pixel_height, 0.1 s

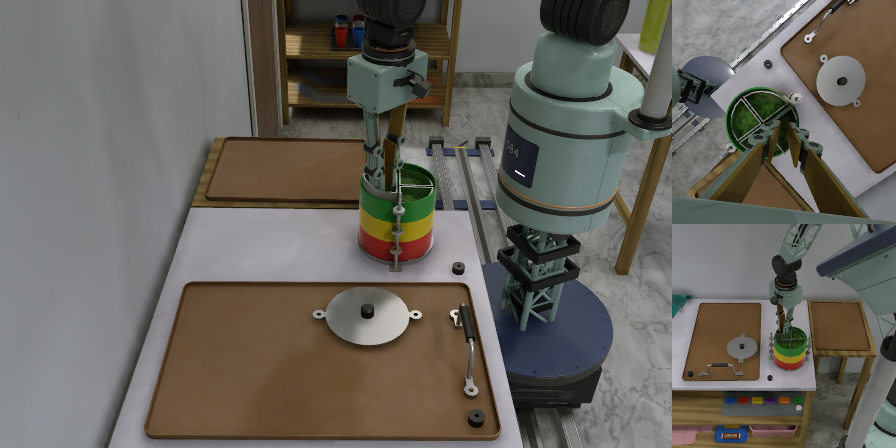R 88 687 1095, 0 100 0, -75 0 -66, 22. Base. Camera 867, 0 59 81, 100 0 0

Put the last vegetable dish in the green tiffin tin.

R381182165500500500500
